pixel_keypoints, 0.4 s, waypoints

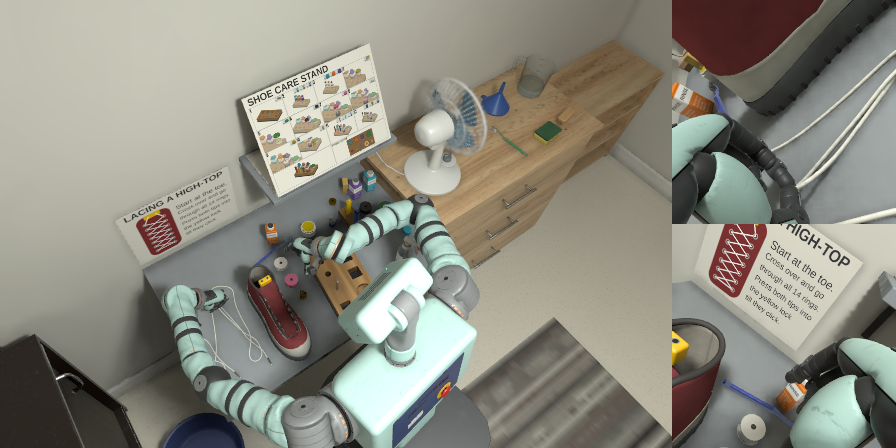R -116 106 1490, -29 61 74, -65 -69 32, 58, tips 13 -10 103, 13 85 105, 5 36 62. L -369 260 1604, -6 52 85, -76 53 -37, 0, tips 15 -32 91, 16 -42 92, 6 -37 54. Base. Camera 1505, 3 -55 -83

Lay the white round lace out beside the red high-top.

R469516500465562503454544497t500521487i500484488m500500500 L377599501379626500386618502t500506500i499490500m499500507 B500500500
